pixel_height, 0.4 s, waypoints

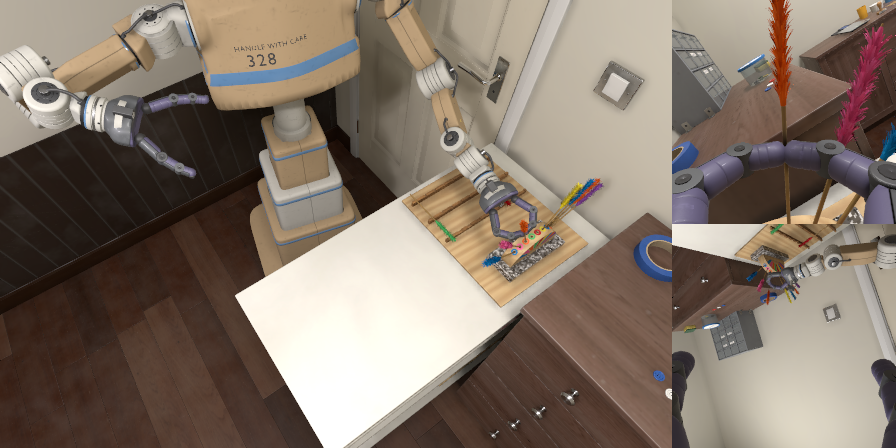R -286 572 575, 93 37 3, 10 -33 94, 126, tips 0 -74 146, 0 74 147. L 414 887 531, 41 8 -91, -82 46 -33, 0, tips 0 8 130, 0 -6 131. Base. Camera 1062, -3 84 54, 100 4 0

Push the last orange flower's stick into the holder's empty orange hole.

R194134491500500500500i500500500 L525235171500500500500t500493495i500511493 B500500500
